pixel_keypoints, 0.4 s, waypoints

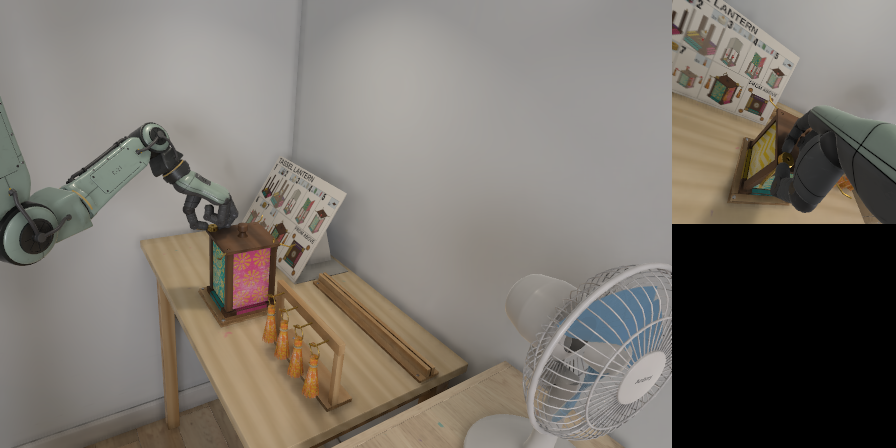R -310 17 1091, -5 92 40, 97 -4 22, 8, tips 22 37 129, 26 74 130, 8 54 76, -13 52 68. Base. Camera 660, 10 -92 -39

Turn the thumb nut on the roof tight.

R374441499370509499385508500t500497500i500502500m500499500r500499500 B500500500
